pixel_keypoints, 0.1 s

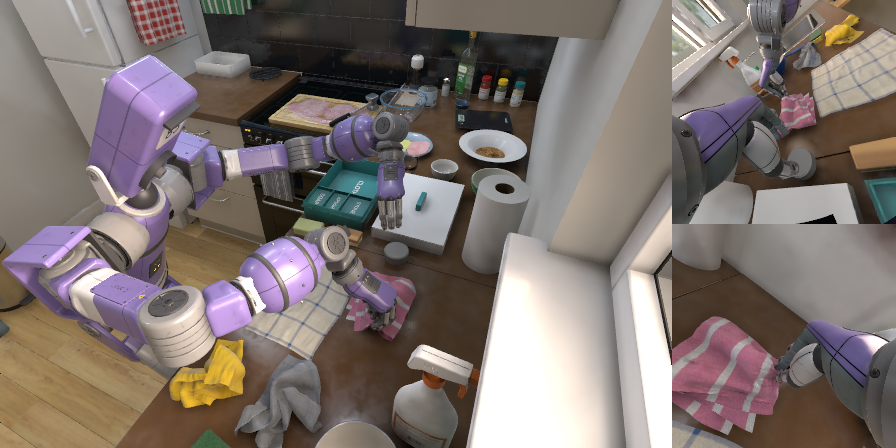R 93 200 830, 6 75 66, 91 23 -34, 0, tips 13 39 125, 21 50 126, 3 50 126, -12 47 121. L 130 -17 967, 12 80 58, 12 -59 80, 47, tips 15 -16 124, 21 -78 125, 4 -78 125, -12 -78 121. Base. Camera 754, -5 -75 -66

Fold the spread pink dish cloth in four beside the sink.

R543576497537628497545632497t507540477i497474486m502487493r500500500 L548427500550477503550501497t500500500i500500500m500500499r500500500
